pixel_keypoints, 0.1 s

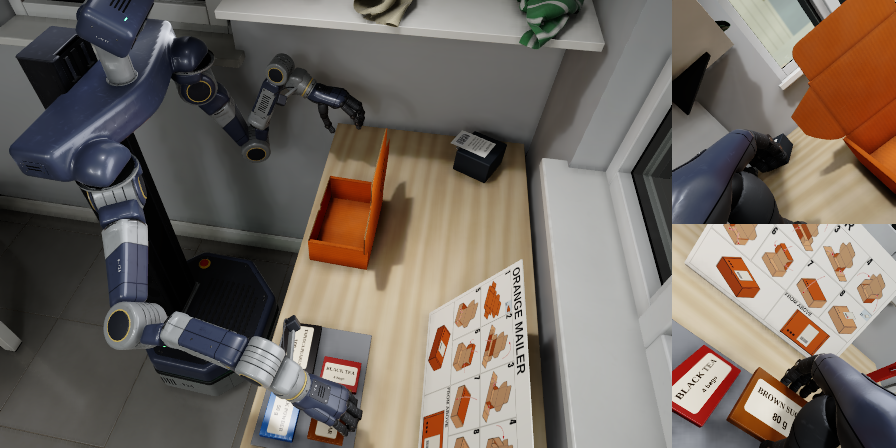R -12 373 995, 1 65 76, 98 14 -14, 65, tips 15 8 125, 21 88 126, 4 88 125, -13 89 122, -27 84 109. L 25 -277 1408, 41 68 60, -86 7 51, 72, tips 15 -3 124, 21 -91 125, 4 -91 126, -13 -91 121, -27 -89 109. Base. Camera 1872, -1 -65 -76

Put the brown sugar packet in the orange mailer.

R492724470476757472510767474t501516499i500490500m500495500r500499500l500500500 L490300500493357502523349499t500500500i500500500m500500500r500500500l499497499 B500500500
